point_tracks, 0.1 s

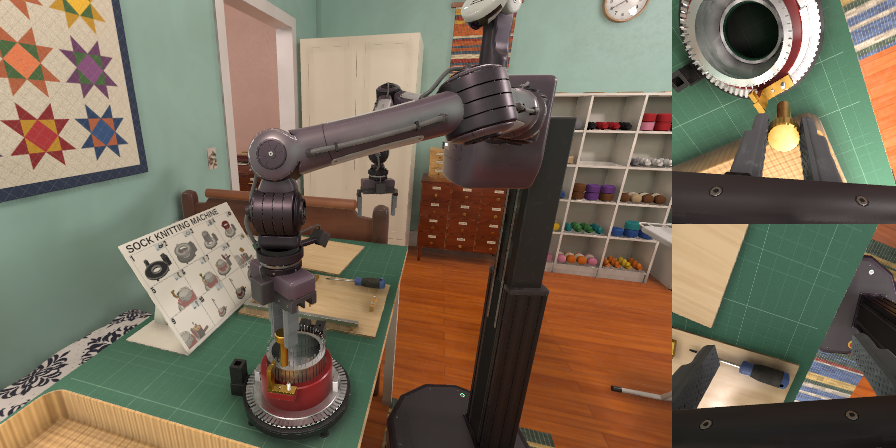R 144 -41 1210, 0 95 31, 99 -4 13, 110. L -84 179 553, -1 95 32, 69 23 -68, 25. Base. Camera 560, 0 -95 -32
0: (376.8, 178.1, 1.173)
1: (357.5, 212.2, 1.202)
2: (393.1, 211.0, 1.219)
10: (279.9, 266.0, 0.514)
11: (291.6, 339.6, 0.537)
12: (275.3, 327.0, 0.568)
base: (0.000, 0.000, 0.000)

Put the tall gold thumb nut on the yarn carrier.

0: (376.8, 178.1, 1.174)
1: (357.5, 212.2, 1.203)
2: (393.1, 211.0, 1.219)
10: (280.1, 280.9, 0.524)
11: (287.1, 349.0, 0.555)
12: (280.0, 343.2, 0.568)
base: (0.000, 0.000, 0.001)
